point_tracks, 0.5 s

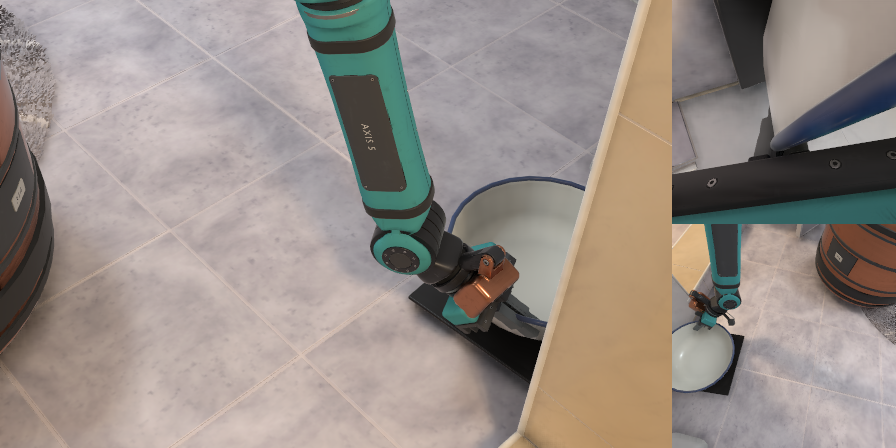R 261 137 1253, 76 56 34, 42 -81 41, 3. Camera 1096, 1 -69 -72
0: (465.2, 276.7, 1.212)
1: (525.8, 332.1, 1.248)
2: (531.4, 317.6, 1.257)

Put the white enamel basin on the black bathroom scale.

0: (464.6, 286.6, 1.222)
1: (525.6, 339.8, 1.259)
2: (530.5, 326.8, 1.267)
